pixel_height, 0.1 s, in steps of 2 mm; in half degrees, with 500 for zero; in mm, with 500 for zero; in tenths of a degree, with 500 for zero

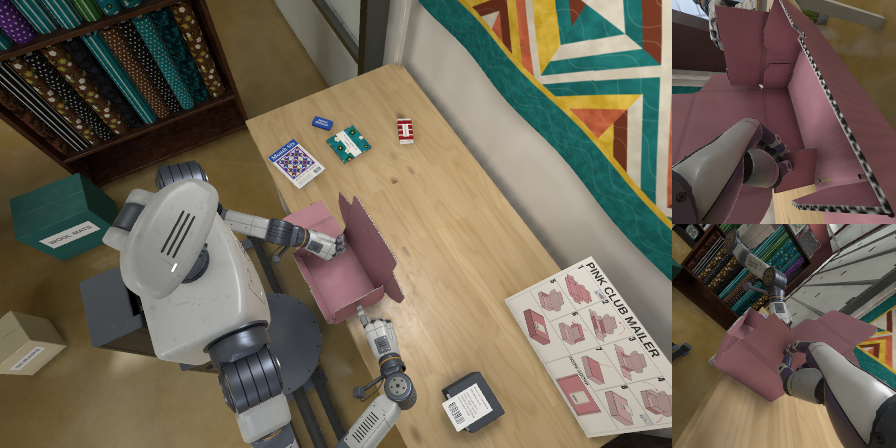R 81 1120 171, -1 86 50, -37 -47 80, 0, tips 33 78 95, 28 110 121, 5 41 64, -10 37 58, -22 37 55. L -21 1157 434, 51 71 48, -72 5 69, 0, tips 17 -42 123, 21 -55 126, 4 -52 126, -11 -40 118, -28 -49 110. Base. Camera 2021, -2 92 40, 100 2 0

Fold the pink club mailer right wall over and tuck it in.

R371324451500500500500t501500500i500499501m500500500r500500500l500500499 L336244430500500501501t502468482i498522489m501510495r500497502l500499500 B500500500
